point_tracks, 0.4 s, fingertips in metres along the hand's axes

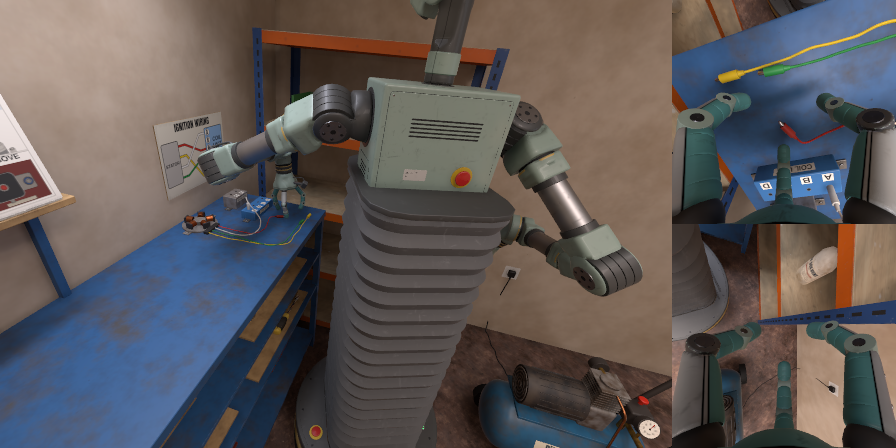R 465 114 1099, -37 42 83, 69 -47 54, 59, tips 0 -38 146, 32 19 147, -32 19 147. L -184 -58 1163, 3 89 46, -2 46 -89, 84, tips 0 49 147, 43 -25 146, -44 -26 147. Base. Camera 1427, 9 -87 -48
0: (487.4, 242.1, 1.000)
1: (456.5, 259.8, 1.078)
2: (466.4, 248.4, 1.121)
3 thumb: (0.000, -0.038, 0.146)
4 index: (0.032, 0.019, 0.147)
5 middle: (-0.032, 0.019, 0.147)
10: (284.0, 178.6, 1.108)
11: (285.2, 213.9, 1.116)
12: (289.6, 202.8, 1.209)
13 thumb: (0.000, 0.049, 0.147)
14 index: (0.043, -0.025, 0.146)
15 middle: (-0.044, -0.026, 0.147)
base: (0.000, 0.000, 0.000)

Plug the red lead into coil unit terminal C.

0: (487.4, 242.1, 1.000)
1: (456.4, 259.8, 1.078)
2: (466.5, 248.4, 1.121)
3 thumb: (0.000, -0.038, 0.147)
5 middle: (-0.033, 0.019, 0.147)
10: (273.5, 177.8, 1.114)
11: (271.2, 209.5, 1.151)
12: (277.9, 204.0, 1.195)
13 thumb: (0.000, 0.023, 0.142)
14 index: (0.012, -0.007, 0.138)
15 middle: (-0.013, -0.007, 0.139)
